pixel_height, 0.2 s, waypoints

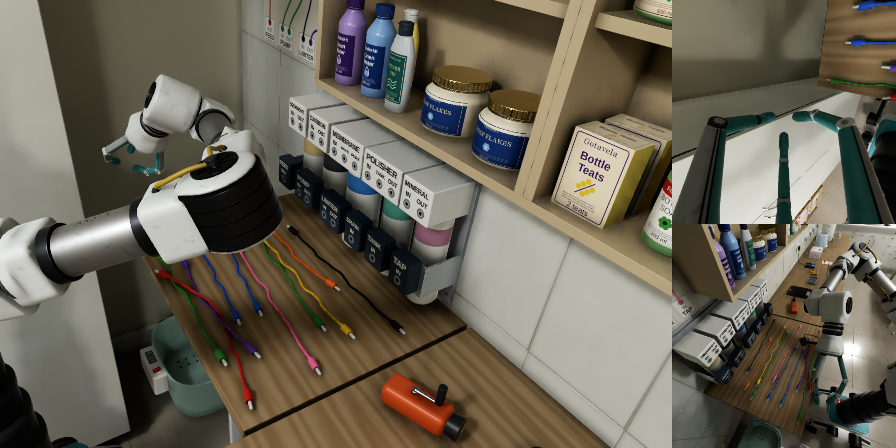R -401 525 1015, -51 66 55, -7 61 -79, 30, tips 0 -21 200, 19 11 200, -19 11 200. Base. Camera 780, 4 54 84, 100 -8 0

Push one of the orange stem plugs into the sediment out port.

R162183203498495459499t500500500i500500500m500500500
